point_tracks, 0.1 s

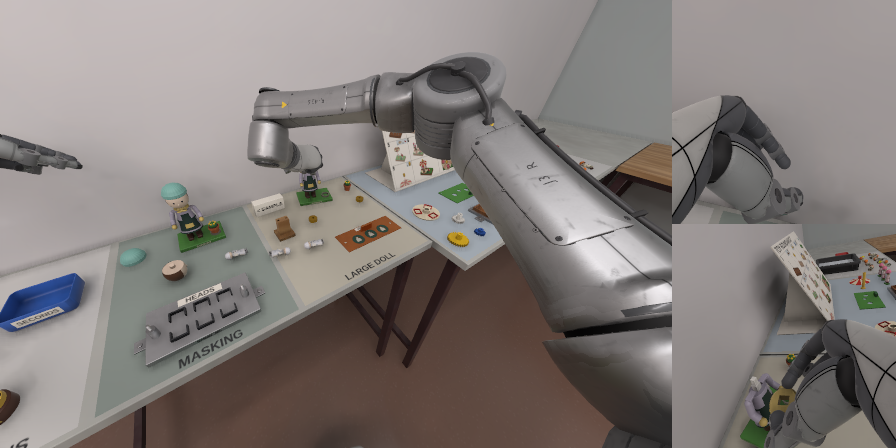R -106 -170 697, -31 15 94, 90 -27 34, 15, tips 16 28 123, 18 71 124, 7 48 70, -11 46 62. L -539 -127 467, 50 4 86, 79 38 -48, 12, tips 15 -31 134, 17 -71 136, 7 -47 80, -10 -44 71. Base. Camera 464, 0 -78 -62
0: (307.4, 148.3, 0.585)
1: (294.0, 167.7, 0.691)
2: (305.1, 165.4, 0.703)
3: (0.016, 0.028, 0.123)
4: (0.018, 0.071, 0.124)
5: (0.007, 0.048, 0.070)
6: (-0.011, 0.046, 0.062)
10: (-47.7, 138.7, 0.364)
11: (69.1, 162.0, 0.459)
12: (65.3, 158.0, 0.475)
13: (0.015, -0.031, 0.134)
14: (0.017, -0.071, 0.136)
15: (0.007, -0.047, 0.080)
16: (-0.010, -0.044, 0.071)
base: (0.000, 0.000, 0.000)

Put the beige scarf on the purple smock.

0: (311.9, 147.2, 0.607)
1: (304.5, 164.8, 0.721)
2: (310.9, 164.0, 0.726)
3: (0.016, 0.033, 0.121)
4: (0.019, 0.066, 0.122)
10: (-47.6, 138.6, 0.364)
11: (69.2, 161.9, 0.459)
12: (65.4, 157.9, 0.475)
14: (0.016, -0.071, 0.136)
16: (-0.010, -0.043, 0.070)
